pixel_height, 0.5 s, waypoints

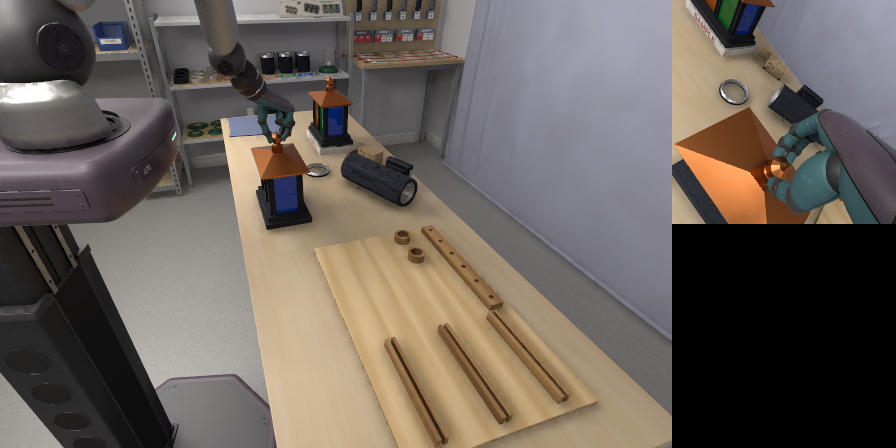R -153 356 926, -1 100 0, 75 0 66, 19, tips 15 29 124, 23 63 125, 7 63 125, -10 43 56, -22 42 50. Base. Camera 578, 0 56 83, 100 -1 0

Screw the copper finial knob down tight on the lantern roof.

R275135223500536500485t505534485i498483494m499482491r500500500l501499501 B500500500
